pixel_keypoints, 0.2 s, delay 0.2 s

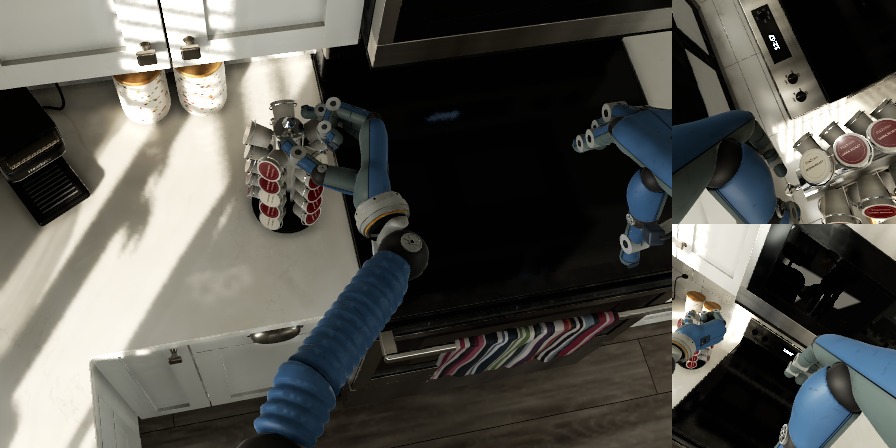R 396 -42 1174, -7 40 91, -20 -90 38, 154, tips 26 -17 196, 37 167 199, 7 168 200, -22 168 194. L -60 -166 1442, -86 -41 30, -49 80 -33, 27, tips 26 -39 198, 28 -113 200, 11 -70 119, -19 -65 106. Camera 1603, 7 -40 -92

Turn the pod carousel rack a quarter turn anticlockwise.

R806397500791537500752378500 L554437468486414468500379470t500500500i500501500m500500500r500500500
